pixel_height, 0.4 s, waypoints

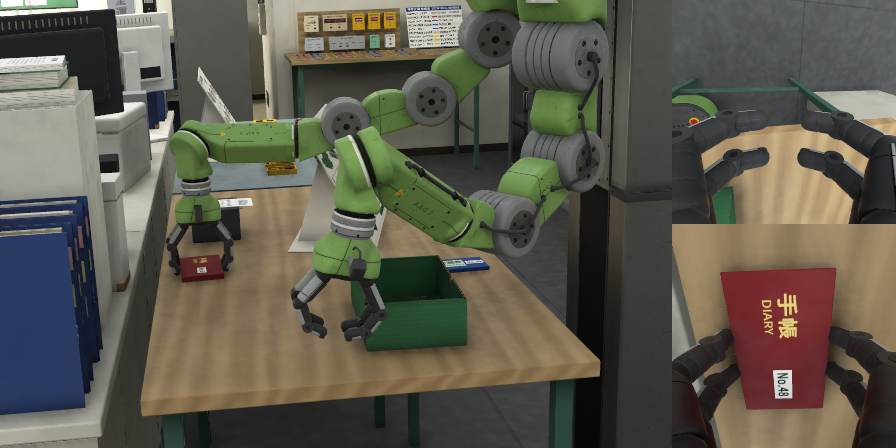R -298 590 1921, 0 100 0, 98 0 18, 80, tips 18 -50 147, 18 46 147, -18 46 147, -18 -50 147. L -22 504 1280, -20 98 -3, -97 -21 -13, 24, tips 19 20 131, 18 -20 131, -18 -20 131, -18 20 131. Base. Camera 605, -1 26 97, 100 4 0

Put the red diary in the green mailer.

R219249051500500500485t500510500i500479498m500479498r500526498 L332334101t500500500i500500500m500500500r500500500 B500500500
